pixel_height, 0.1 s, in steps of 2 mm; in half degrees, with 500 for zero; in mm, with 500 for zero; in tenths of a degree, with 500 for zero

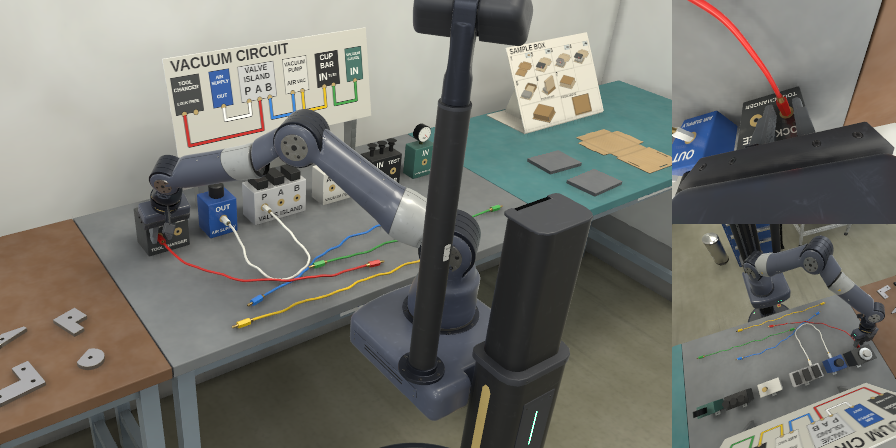R -390 943 1484, -22 92 33, -84 0 -55, 27. Base. Camera 1867, 2 52 86, 100 -4 0

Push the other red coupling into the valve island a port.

R165229474500502500501 B500500500
